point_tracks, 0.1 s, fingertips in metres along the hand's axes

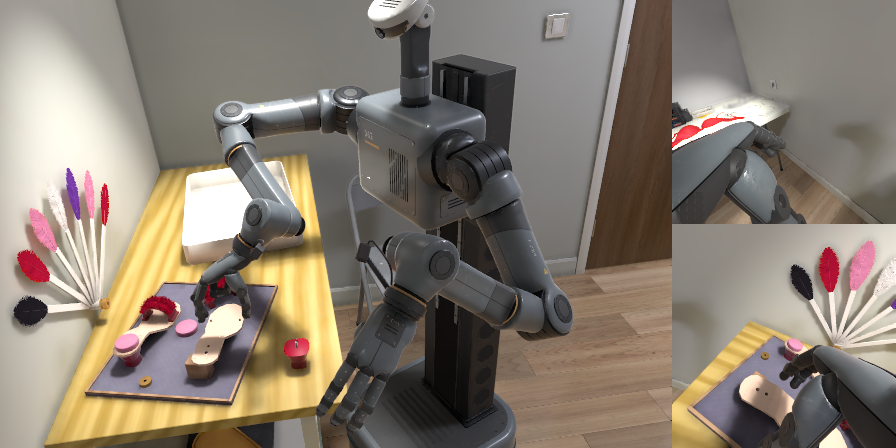R -232 184 1106, 6 96 26, -100 5 6, 74, tips 17 2 124, 28 92 125, 6 91 125, -13 40 67. L 10 234 786, -42 75 51, 28 -43 86, 96, tips 17 13 122, 29 -106 123, 6 -107 125, -18 -107 121. Base. Camera 815, -8 -86 -50
0: (216.0, 256.9, 1.075)
1: (245.3, 310.8, 1.103)
2: (200.9, 312.6, 1.109)
3 thumb: (0.017, 0.002, 0.124)
4 index: (0.028, 0.092, 0.125)
5 middle: (0.006, 0.091, 0.125)
6 ring: (-0.013, 0.040, 0.067)
10: (379.0, 329.2, 0.724)
11: (351.7, 356.8, 0.836)
12: (330.2, 410.9, 0.736)
13 thumb: (0.017, 0.013, 0.122)
14 index: (0.029, -0.106, 0.123)
15 middle: (0.006, -0.107, 0.125)
16 ring: (-0.018, -0.107, 0.121)
base: (0.000, 0.000, 0.000)

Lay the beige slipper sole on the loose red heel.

0: (203.9, 253.1, 1.097)
1: (231.1, 308.9, 1.108)
2: (187.0, 310.6, 1.115)
3 thumb: (0.017, 0.001, 0.124)
4 index: (0.027, 0.092, 0.125)
5 middle: (0.006, 0.092, 0.125)
10: (377.1, 329.0, 0.726)
11: (351.4, 356.8, 0.837)
12: (329.1, 410.7, 0.738)
14 index: (0.029, -0.106, 0.124)
